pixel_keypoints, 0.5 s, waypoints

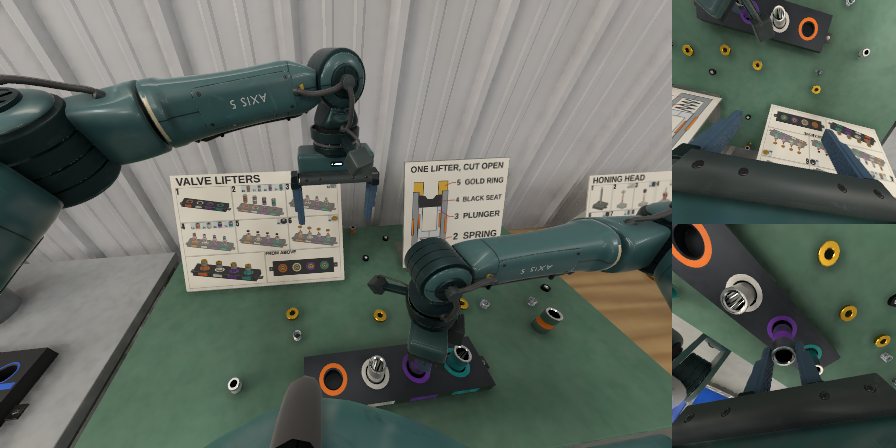R 156 225 391, 16 82 55, 39 -57 73, 30. L -2 -18 409, 0 79 62, -99 8 -10, 110. Base. Head -7 38. Camera 511, 0 -79 -62

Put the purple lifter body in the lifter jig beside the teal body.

R590640537584706560586690504 L498387500 B500500500
